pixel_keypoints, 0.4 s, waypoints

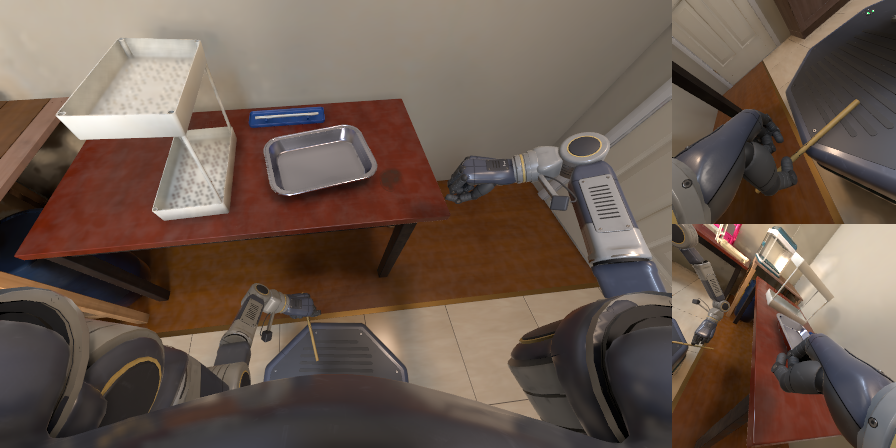R 284 -68 600, -33 42 84, -92 -35 -19, 0, tips 34 65 102, 21 42 63, 6 40 64, -10 37 59, -22 37 54. L -106 335 878, 9 55 83, -99 11 3, 13, tips 17 -27 106, 17 -67 108, 6 -44 74, -10 -40 66, -21 -39 59. Base. Head 0 59. Camera 1212, 0 -51 -86

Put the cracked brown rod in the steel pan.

R654414500t500501499i500500500m500500500r500500500l500500500 L463621501464636500476634500t500502504i499496506m500500504r500500501l500500500 B500500500 E501500
